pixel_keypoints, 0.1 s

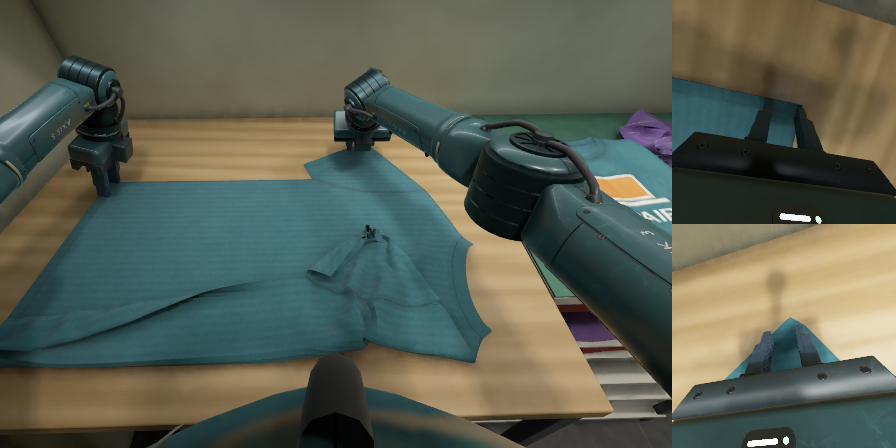R 52 -177 733, 0 14 99, 100 -1 0, 32. L -443 -79 641, -34 65 68, -1 -72 69, 31. Base. Head 0 46. Camera 1222, 0 -70 -72

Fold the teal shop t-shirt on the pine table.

R526345502 L265363503280426506267454500 B500500500 E500501
